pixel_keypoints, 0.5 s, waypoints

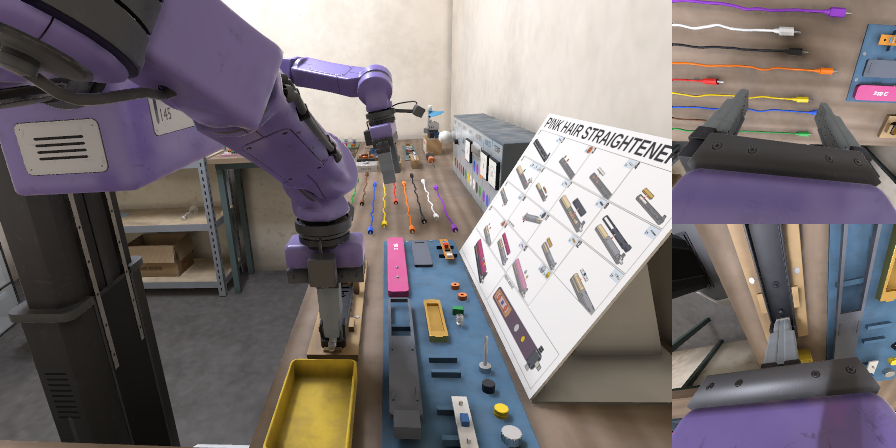R -5 134 578, 8 95 32, 99 -4 -13, 0. L 137 -124 1055, 22 93 28, -24 33 -91, 94. Base. Camera 348, -7 -95 -32

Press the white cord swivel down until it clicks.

R489525501486649501505649500 L546350500553431500558416500 B500500500
